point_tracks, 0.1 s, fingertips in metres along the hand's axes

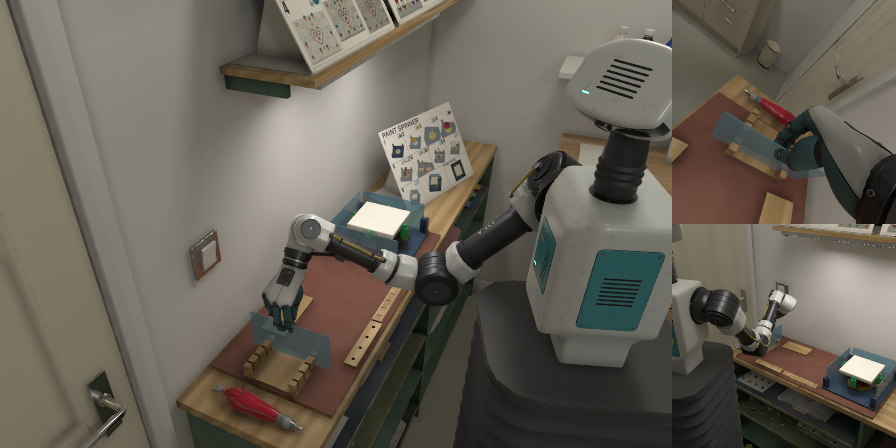R -109 232 1219, -2 88 48, -45 42 -79, 0, tips 15 39 125, 24 53 126, 7 53 126, -10 41 59, -21 40 53. Base. Camera 970, -1 -84 -54
0: (286.7, 280.8, 1.161)
1: (290.0, 321.3, 1.227)
2: (285.5, 326.2, 1.211)
3 thumb: (0.015, 0.039, 0.125)
4 index: (0.024, 0.053, 0.126)
5 middle: (0.007, 0.053, 0.126)
6 ring: (-0.010, 0.041, 0.059)
7 little: (-0.021, 0.040, 0.053)
base: (0.000, 0.000, 0.000)

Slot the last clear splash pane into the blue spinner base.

0: (285.8, 274.2, 1.151)
1: (289.3, 315.4, 1.217)
2: (284.7, 320.3, 1.201)
3 thumb: (0.016, 0.050, 0.121)
4 index: (0.022, 0.047, 0.123)
5 middle: (0.006, 0.047, 0.123)
6 ring: (-0.010, 0.041, 0.057)
